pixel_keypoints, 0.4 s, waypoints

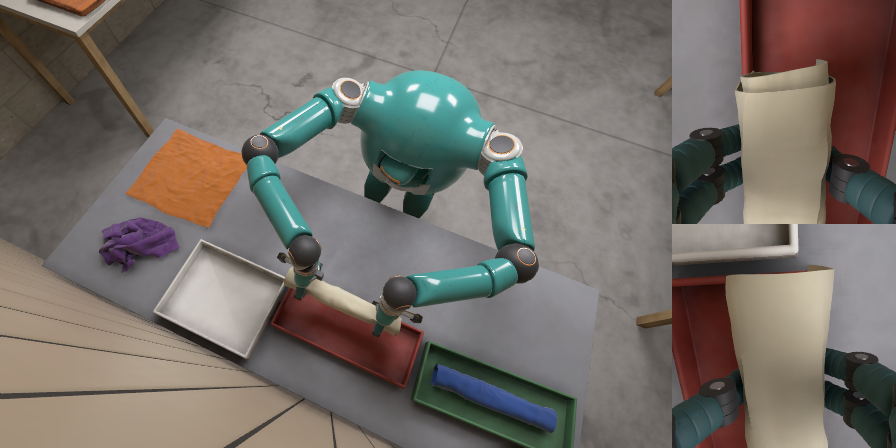R -81 172 998, -5 47 88, 41 -80 45, 34, tips 0 -26 145, 12 26 147, -12 26 146. L 125 259 965, -5 47 88, -43 79 -44, 34, tips 0 26 145, 12 -26 147, -12 -26 146. Base. Camera 1116, 2 -42 -91

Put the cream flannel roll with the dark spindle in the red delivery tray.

R470566500468597503474579496t500517495i500487497m500487497 L552622500541648503546628496t500485495i500513497m500512497 B507517500
